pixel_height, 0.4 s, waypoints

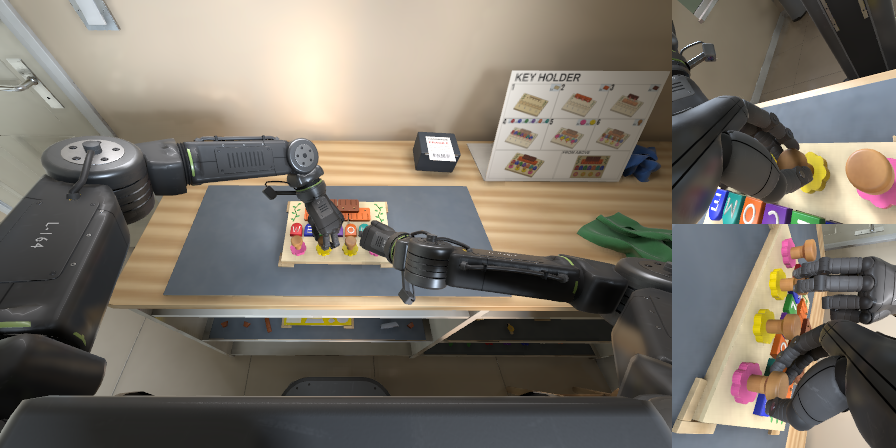R 98 509 316, 25 79 56, -92 0 40, 19, tips 9 24 104, 21 55 105, 6 55 104, -8 36 47, -18 35 43. L -29 507 319, 0 100 0, -62 0 79, 17, tips 20 -24 104, 22 -54 105, 5 -54 105, -8 -36 47, -18 -35 43. Base. Head 0 54. Camera 573, 0 81 59, 100 0 0

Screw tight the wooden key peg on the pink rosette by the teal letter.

R376241065500492501505t500497500i500503500m500502500r500499500l500500500 L323240065501492500505t500503500i500497500m500498500r500500500l500500500 B500500500
